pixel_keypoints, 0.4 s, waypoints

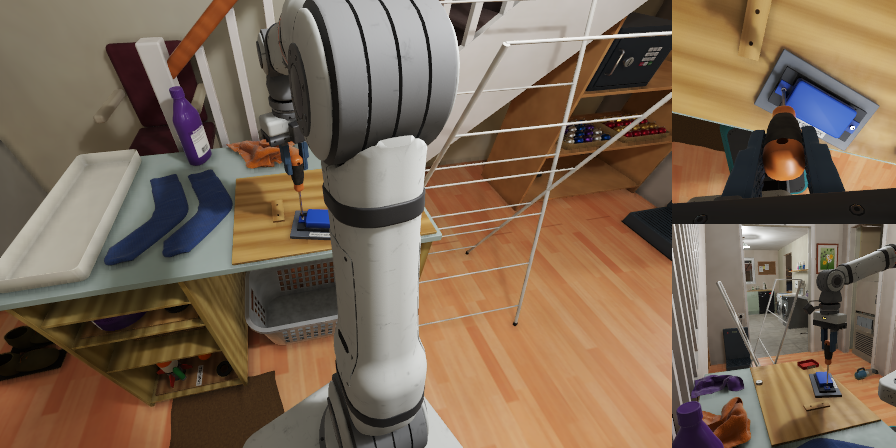R -87 -128 660, 2 72 69, 85 -38 37, 27. Camera 567, 0 -71 -70

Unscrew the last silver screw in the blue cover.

R454337506456422501465409510
